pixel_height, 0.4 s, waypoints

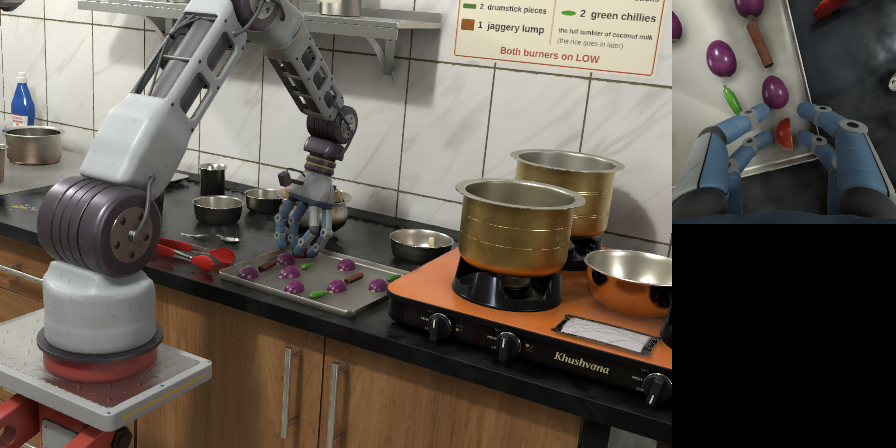R -44 483 1553, -21 96 -19, -68 0 73, 30, tips 18 -23 146, 18 23 147, -18 23 147, -18 -22 146. Camera 509, 2 27 96, 100 -6 0

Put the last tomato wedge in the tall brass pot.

R297248022500500500486t500508500i500492499m500493499r500506500
